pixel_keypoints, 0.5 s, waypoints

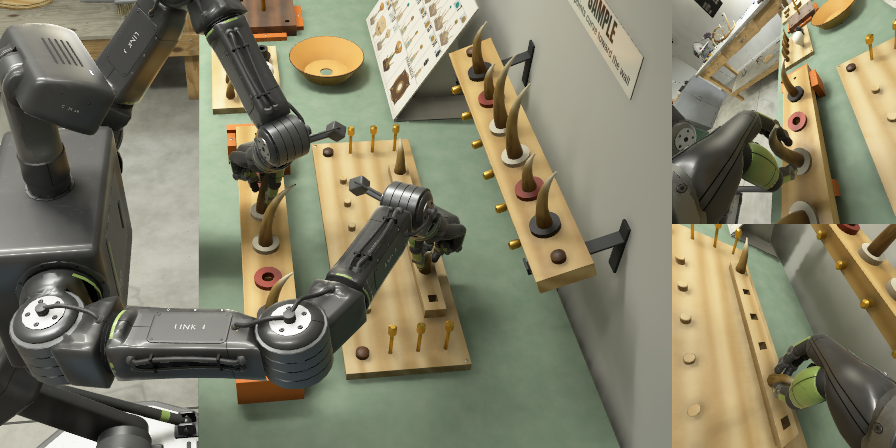R 152 57 1454, -2 74 68, 62 -52 59, 12, tips 15 34 124, 24 60 125, 6 61 125, -10 40 66, -22 39 59. L -125 -57 1498, -6 72 70, 45 64 -62, 26, tips 14 -26 124, 24 -66 126, 6 -67 125, -10 -43 57, -22 -41 52. Base. Camera 1089, 2 -73 -69

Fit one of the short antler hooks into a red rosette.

R594473501584556503590546499t503532486i497483494m499481491r500500495l501500496 L427357492434455489421424495t501506500i500493500m500493500r500502508l500501506 B500500500
